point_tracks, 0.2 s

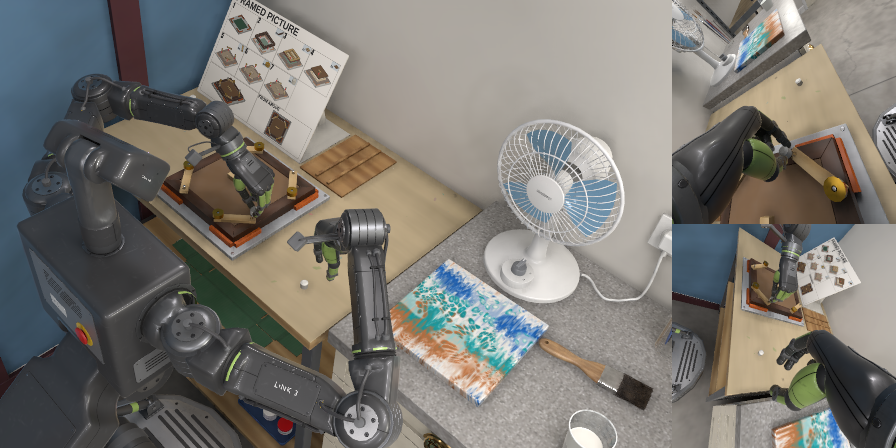R -17 77 1342, -8 71 70, -27 -69 67, 31, tips 15 24 124, 23 70 125, 6 70 125, -10 41 66, -21 39 59. L -189 -32 1610, -8 71 70, -87 -39 30, 0, tips 4 -38 121, 18 -58 125, 6 -44 70, -10 -40 62, -21 -39 56. Base. Camera 1191, 8 -71 -70
0: (330.9, 218.4, 1.258)
1: (329.8, 274.3, 1.325)
2: (322.6, 254.5, 1.359)
3: (0.015, 0.024, 0.124)
4: (0.023, 0.070, 0.125)
5: (0.006, 0.070, 0.125)
6: (-0.010, 0.041, 0.066)
7: (-0.021, 0.039, 0.059)
10: (251.0, 168.0, 1.526)
11: (247.4, 207.1, 1.613)
12: (254.8, 210.5, 1.607)
13: (0.004, -0.038, 0.121)
14: (0.018, -0.058, 0.125)
15: (0.006, -0.044, 0.070)
16: (-0.010, -0.040, 0.062)
17: (-0.021, -0.039, 0.056)
base: (0.000, 0.000, 0.000)

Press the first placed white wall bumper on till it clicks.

0: (330.8, 218.3, 1.258)
1: (329.7, 274.2, 1.325)
2: (322.5, 254.5, 1.359)
4: (0.024, 0.070, 0.125)
5: (0.006, 0.070, 0.126)
7: (-0.022, 0.039, 0.059)
10: (250.8, 170.0, 1.530)
11: (247.2, 208.9, 1.617)
12: (254.6, 212.3, 1.611)
13: (0.024, -0.060, 0.113)
14: (0.020, -0.035, 0.115)
15: (0.006, -0.044, 0.067)
16: (-0.010, -0.041, 0.060)
17: (-0.020, -0.040, 0.055)
